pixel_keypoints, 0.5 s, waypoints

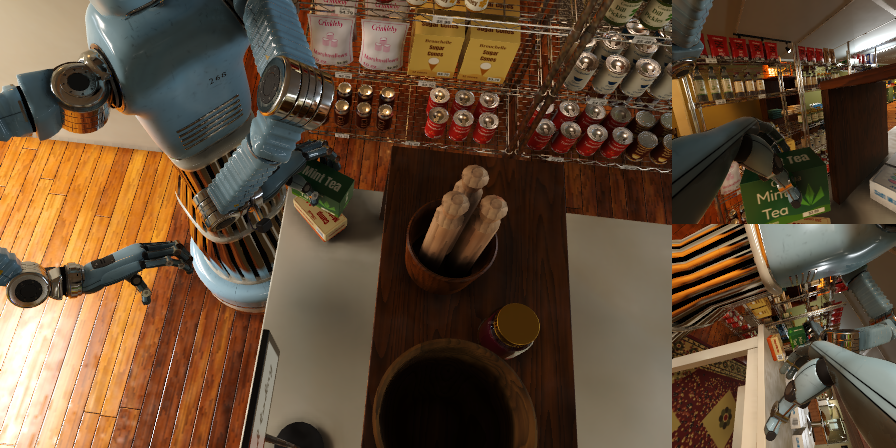R -349 117 1085, 45 66 60, 73 -66 18, 86, tips 16 38 127, 25 140 127, 7 141 127, -11 141 122, -28 144 107. L -29 -88 1120, 56 41 72, -49 87 -12, 69, tips 17 -46 128, 25 -133 128, 6 -131 128, -11 -130 122, -27 -131 106. Camera 1157, 0 -41 -91

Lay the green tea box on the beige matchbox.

R289528501307611500350556502t500499500i500499501m500500500r500500500l500500500 L455397519474470514500434507t500496500i500503500m500502500r500501500l500500500
